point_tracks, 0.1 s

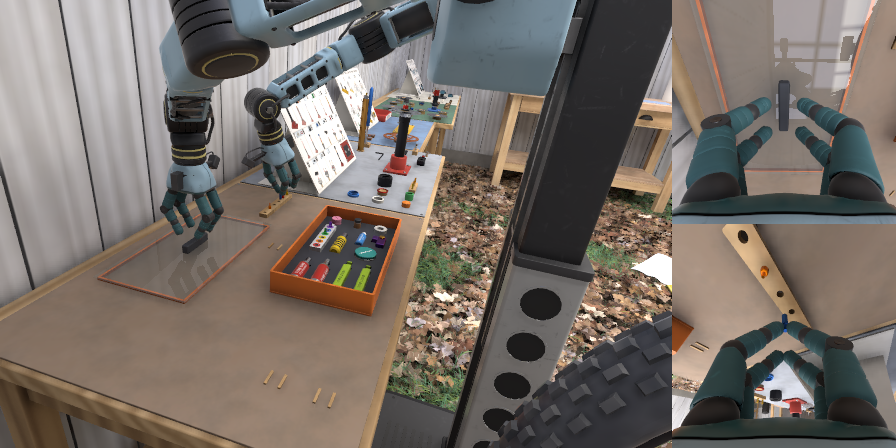R -130 -98 1064, 16 77 62, -68 -37 64, 2, tips 19 -7 132, 19 10 132, -19 6 131, -19 -7 131. L -280 5 812, -8 90 42, 95 20 -23, 26, tips 18 21 131, 19 -21 131, -19 -21 131, -19 21 131. Base. Camera 422, 8 -90 -42
0: (272.8, 143.8, 0.990)
1: (287.3, 186.3, 1.057)
2: (282.3, 183.8, 1.071)
3: (0.019, -0.007, 0.132)
4: (0.019, 0.010, 0.132)
5: (-0.019, 0.006, 0.131)
6: (-0.019, -0.007, 0.131)
10: (189.2, 167.3, 0.761)
11: (203.5, 227.9, 0.806)
12: (183.2, 223.3, 0.817)
13: (0.018, 0.021, 0.131)
14: (0.019, -0.021, 0.131)
15: (-0.019, -0.021, 0.131)
16: (-0.019, 0.021, 0.131)
base: (0.000, 0.000, 0.000)

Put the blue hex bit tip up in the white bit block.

0: (283.4, 135.9, 0.939)
1: (298.1, 180.9, 1.007)
2: (293.1, 178.5, 1.020)
3: (0.019, -0.005, 0.131)
4: (0.019, 0.006, 0.130)
5: (-0.019, 0.005, 0.130)
6: (-0.019, -0.006, 0.130)
15: (-0.019, -0.022, 0.131)
